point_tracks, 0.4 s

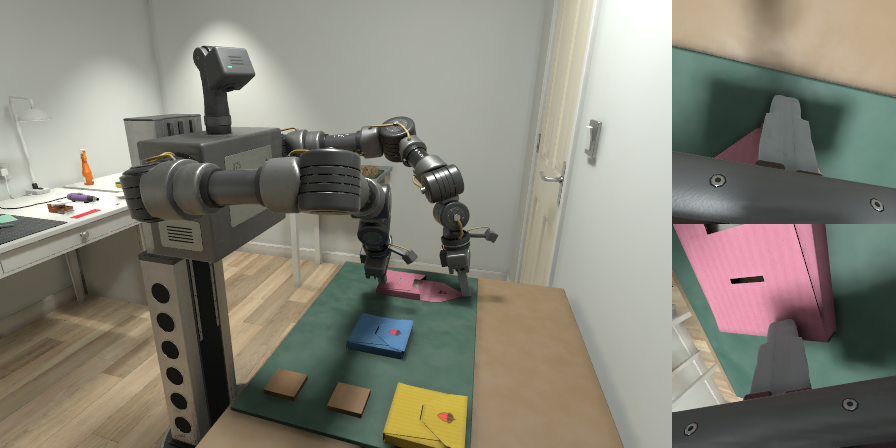R 123 144 1071, 17 68 72, -28 73 -62, 0. L 332 171 1037, 25 94 23, -33 30 -90, 0. Base. Camera 521, -1 -95 -32
0: (377.0, 249.1, 0.985)
1: (382.3, 274.6, 1.077)
2: (380.7, 280.8, 1.065)
10: (456.3, 246.3, 1.010)
11: (464.7, 291.6, 1.028)
12: (465.0, 288.1, 1.046)
base: (0.000, 0.000, 0.000)

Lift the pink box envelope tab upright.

0: (377.3, 251.6, 0.988)
1: (382.5, 277.3, 1.079)
2: (380.9, 283.4, 1.066)
10: (455.3, 244.4, 1.009)
11: (463.1, 289.8, 1.028)
12: (463.5, 286.4, 1.046)
